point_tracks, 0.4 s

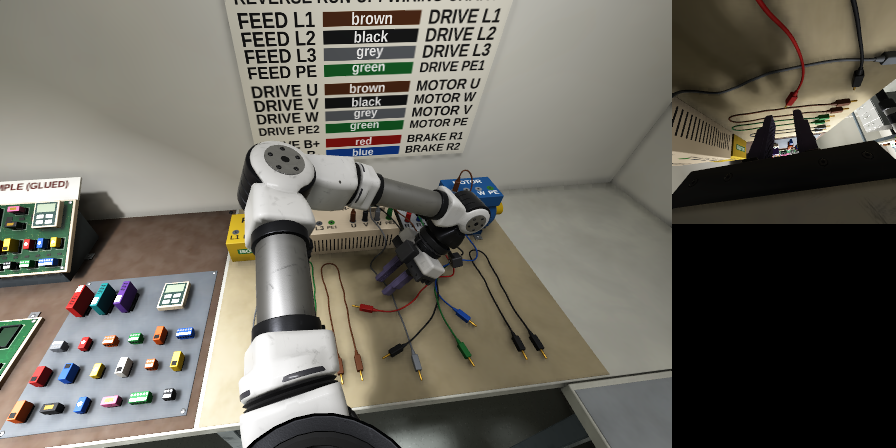R 108 129 651, -61 68 41, 29 67 -68, 26. Base. Head -6 43. Camera 608, 0 -73 -69
0: (424.8, 246.8, 0.602)
1: (380.2, 274.0, 0.666)
2: (388.7, 291.1, 0.635)
base: (0.000, 0.000, 0.000)
head: (-0.099, 0.759)

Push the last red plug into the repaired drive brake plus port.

0: (431.1, 257.4, 0.607)
1: (383.4, 280.8, 0.668)
2: (390.7, 298.4, 0.636)
